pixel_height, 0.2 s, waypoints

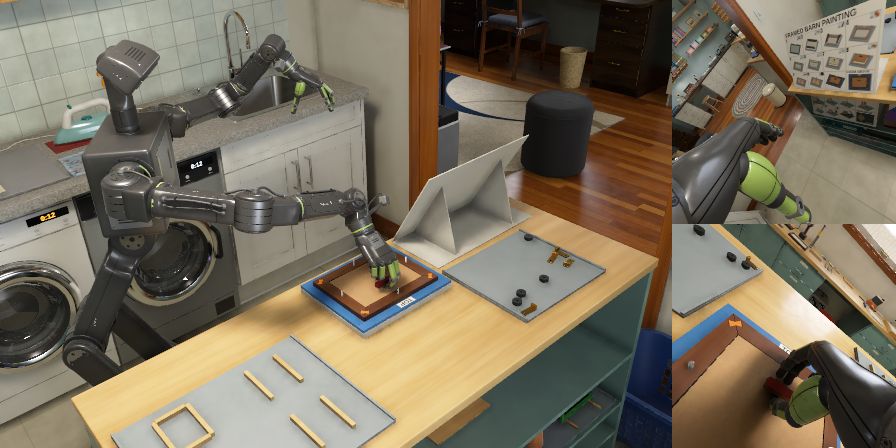R 68 1006 1423, 0 100 2, 63 1 -78, 27, tips 15 26 125, 23 69 125, 6 67 125, -10 41 61, -22 40 56. L -117 731 1973, 0 100 0, -100 0 -7, 96, tips 15 12 123, 21 -106 124, 4 -106 125, -13 -107 122, -28 -104 102. Base. Camera 1061, -3 50 86, 100 6 0

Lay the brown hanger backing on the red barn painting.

R383278054500500501502t500501500i500503499m500501500r500500503l501500502 L311108330500500500500 B500500500
